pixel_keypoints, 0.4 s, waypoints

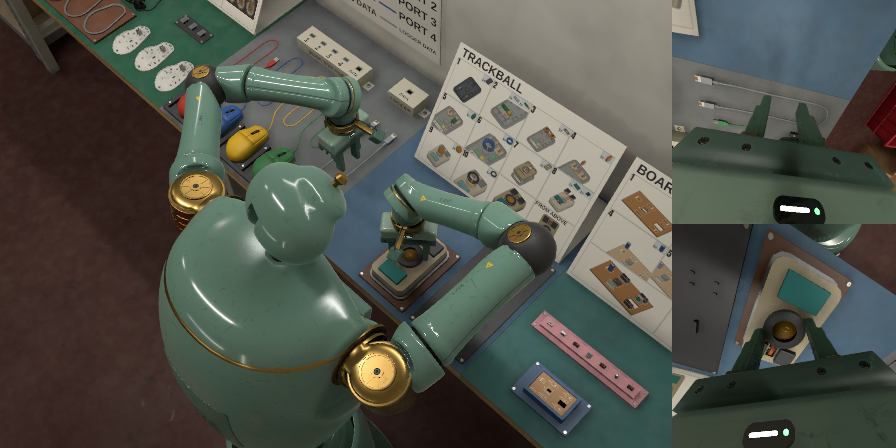R 155 61 1708, 9 53 84, -99 -7 15, 56. L 27 -142 1786, 10 53 84, -71 63 -31, 36. Base. Camera 1551, -9 -53 -84

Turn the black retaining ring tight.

R571496500580559494563524506 L506351500 B500500500
